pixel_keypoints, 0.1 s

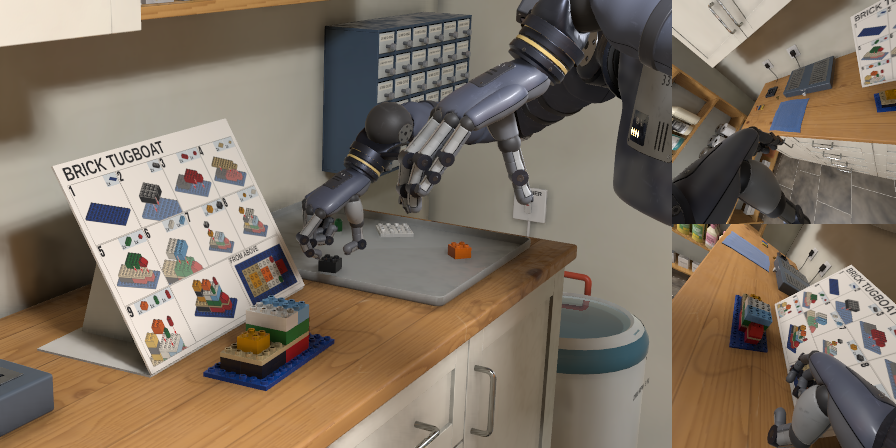R -6 53 1704, -2 96 27, -86 12 -49, 23, tips 16 20 107, 16 73 107, 6 43 75, -10 40 66, -21 39 59. L 127 -29 1089, -2 96 27, 98 -3 20, 96, tips 15 12 123, 21 -106 124, 4 -106 125, -13 -107 122, -28 -104 102. Camera 589, 2 -96 -27

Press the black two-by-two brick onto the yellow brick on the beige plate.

R505430530514536532492545527t500500500i500499500m500500499r500500500l500500500 L635272500
